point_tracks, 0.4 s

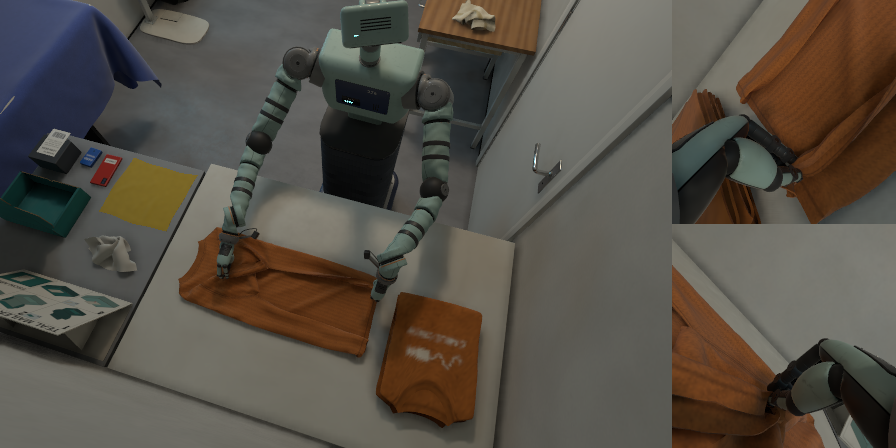R -371 173 1316, -14 81 57, -22 54 -81, 0, tips 12 32 105, 18 40 105, 4 41 105. L 136 224 1308, 7 17 98, 29 -94 14, 0, tips 13 -31 105, 19 -42 105, 4 -40 105. Base. Camera 1315, 1 -42 -91
0: (224.2, 247.0, 1.248)
1: (226.3, 272.5, 1.325)
2: (223.6, 276.4, 1.308)
3: (0.012, 0.032, 0.105)
4: (0.018, 0.040, 0.105)
5: (0.004, 0.041, 0.105)
10: (376.9, 289.8, 1.190)
11: (376.5, 287.0, 1.309)
12: (374.8, 292.8, 1.306)
13: (0.013, -0.031, 0.105)
14: (0.019, -0.042, 0.105)
15: (0.004, -0.040, 0.105)
base: (0.000, 0.000, 0.000)

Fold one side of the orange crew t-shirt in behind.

0: (223.4, 250.0, 1.248)
1: (224.6, 276.3, 1.322)
2: (221.6, 280.1, 1.304)
3: (0.016, 0.055, 0.095)
4: (0.015, 0.025, 0.097)
5: (0.004, 0.036, 0.102)
10: (376.4, 291.9, 1.188)
11: (375.9, 289.7, 1.307)
12: (374.2, 295.5, 1.304)
13: (0.015, -0.056, 0.094)
14: (0.015, -0.027, 0.098)
15: (0.004, -0.034, 0.102)
